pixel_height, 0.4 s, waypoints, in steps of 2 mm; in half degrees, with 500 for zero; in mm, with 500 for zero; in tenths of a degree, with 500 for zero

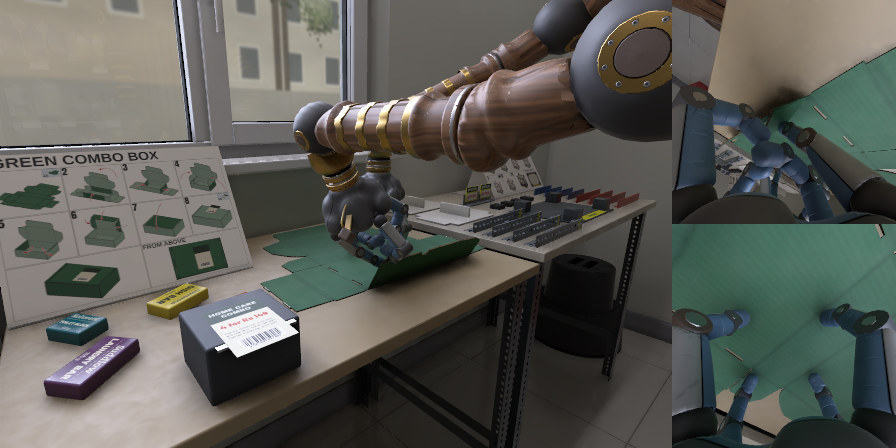R 100 287 885, -1 100 1, -61 -1 80, 130, tips 0 -76 179, 77 1 178, -1 73 179, -75 0 178. L 82 253 674, 39 88 27, -72 47 -51, 16, tips 0 1 179, 35 0 132, 0 -35 132, 26 0 114. Base. Camera 1067, 0 26 97, 100 1 0

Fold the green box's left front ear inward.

R377247383499499499508t500497501i502499501m500504501r497501501 L377258408500500500499t500499499i500500500m500500501r500500501 B500500500
